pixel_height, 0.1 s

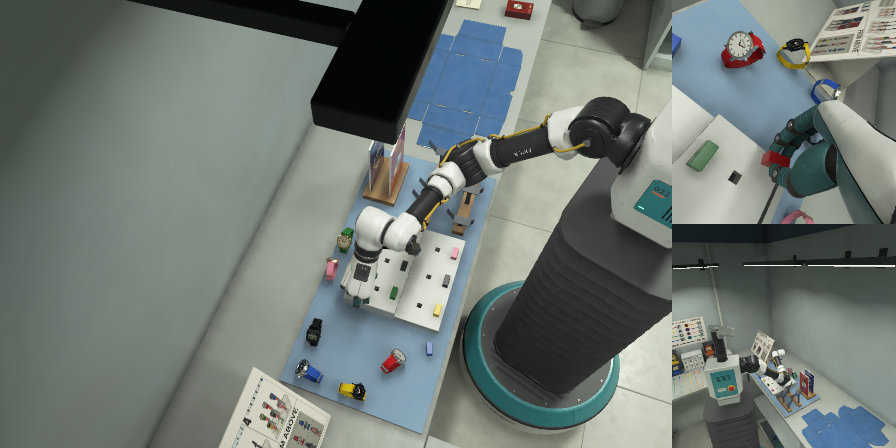R -19 1296 536, -7 99 14, -29 11 -95, 9, tips 15 33 124, 25 56 126, 7 59 125, -10 42 56, -22 42 51. Base. Camera 1397, -6 87 49, 100 7 0

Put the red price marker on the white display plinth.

R370285104503467499491t502513496i498492497m499495498r500500500l500500500
